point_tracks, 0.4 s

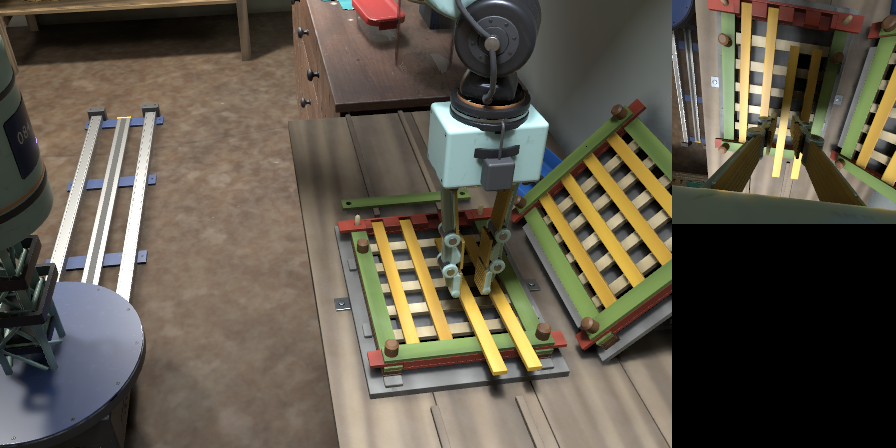R 180 69 923, 2 83 56, 99 -9 10, 28. Camera 706, -1 -78 -63
0: (477.0, 199.0, 0.855)
1: (450.8, 275.9, 0.920)
2: (485.1, 272.4, 0.925)

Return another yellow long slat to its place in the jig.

0: (476.4, 206.6, 0.862)
1: (450.8, 282.6, 0.926)
2: (484.9, 279.1, 0.931)
